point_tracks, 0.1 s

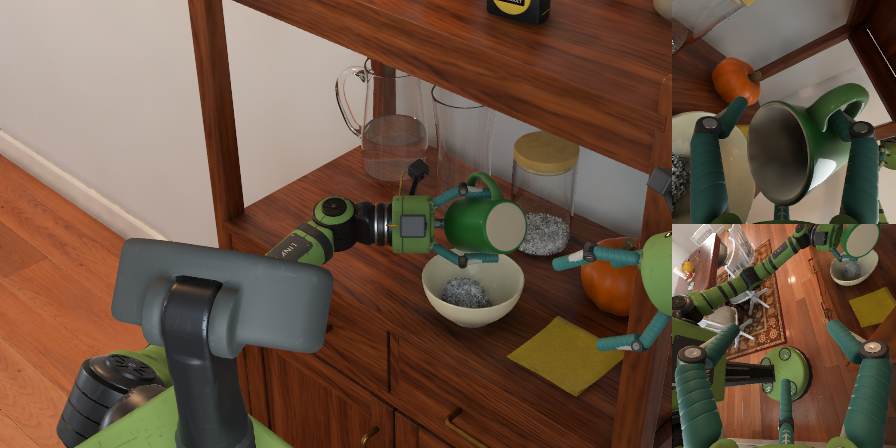R 268 71 1185, -64 21 74, 58 -49 65, 102. L 227 1 1597, 100 0 -10, -5 -85 -53, 90. Camera 1080, -4 -82 -57
0: (687.8, 269.4, 1.097)
1: (562.5, 321.1, 1.146)
2: (612.8, 260.3, 1.225)
10: (409.8, 223.4, 1.609)
11: (495.2, 190.5, 1.568)
12: (493.0, 255.9, 1.627)

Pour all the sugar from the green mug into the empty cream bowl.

0: (687.5, 269.5, 1.096)
1: (562.1, 321.2, 1.145)
2: (612.6, 260.3, 1.224)
10: (396.4, 200.9, 1.601)
11: (484.4, 179.5, 1.562)
12: (476.7, 226.6, 1.638)
